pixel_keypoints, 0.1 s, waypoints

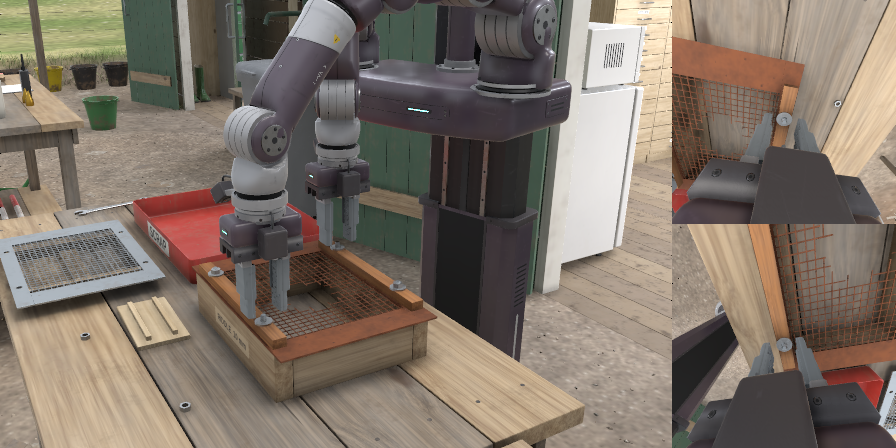R 3 17 1178, 0 94 34, -87 17 -46, 34. L -95 103 931, 0 94 34, -87 17 -47, 34. Base. Camera 532, 0 -94 -34

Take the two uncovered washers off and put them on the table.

R501416504515517503486525503 L425497504408632503446618504 B500501500
